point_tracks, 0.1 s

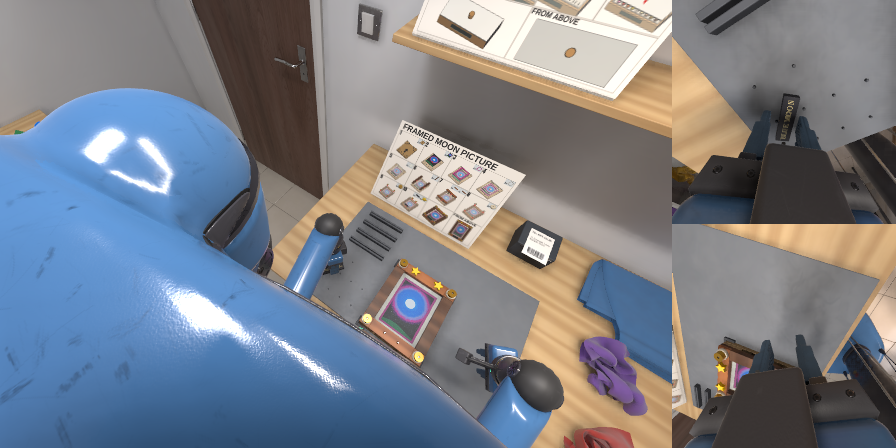R 370 346 654, 14 33 93, -16 94 -30, 34. L -12 138 879, 3 58 81, 28 78 -56, 37. Base. Camera 862, 0 -51 -86
0: (505.2, 371.0, 0.542)
1: (482.8, 349.6, 0.662)
2: (483.2, 373.3, 0.646)
10: (330.0, 245.7, 0.781)
11: (333.8, 271.5, 0.863)
12: (329.1, 256.6, 0.895)
base: (0.000, 0.000, 0.000)

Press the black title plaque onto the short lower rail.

0: (505.3, 371.3, 0.541)
1: (482.9, 349.8, 0.662)
2: (483.2, 373.5, 0.645)
10: (330.0, 246.9, 0.785)
11: (333.6, 271.5, 0.868)
12: (329.4, 258.3, 0.897)
